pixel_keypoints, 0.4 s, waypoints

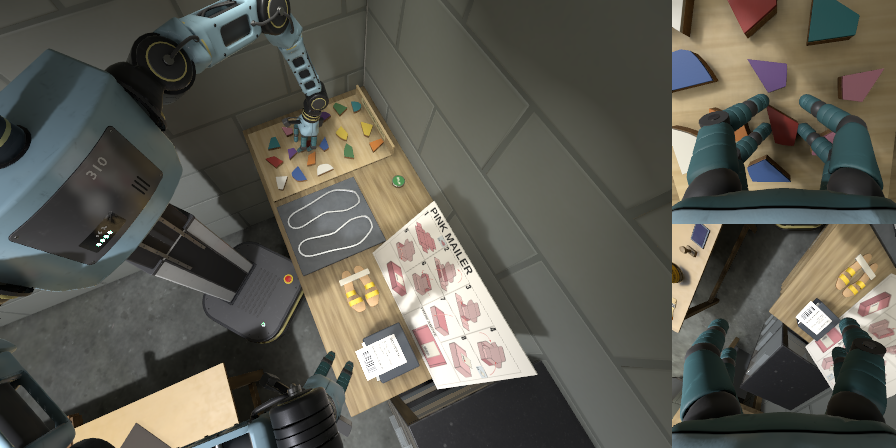R -22 304 546, 5 36 93, 45 -84 30, 112, tips 19 -66 131, 19 66 131, -19 66 131, -19 -66 131. L -121 -292 1134, -28 44 85, -31 -88 36, 30, tips 19 23 131, 19 -23 131, -19 -22 131, -19 24 131. Base. Camera 975, -5 -36 -93

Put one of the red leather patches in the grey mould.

R479777500469816500503703500 L473343500464373498468385502t500497499i500506498m500506498r500494498 B500500500
